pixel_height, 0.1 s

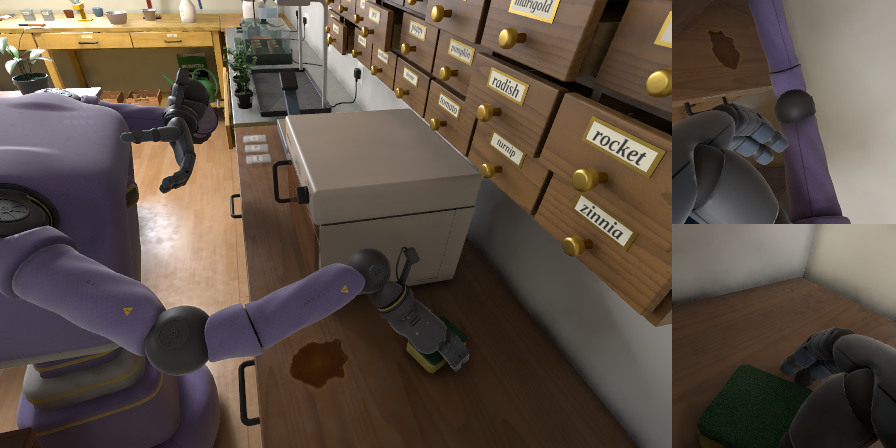R 201 569 412, 36 89 28, 60 1 -80, 83, tips 17 -11 104, 26 92 107, 7 92 107. L -305 310 569, -53 -2 -85, -66 -61 43, 83, tips 17 11 104, 26 -92 107, 7 -92 107. Camera 599, 2 61 80, 100 -3 0

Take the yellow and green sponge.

R436339029i500500500m500500500 L148160289
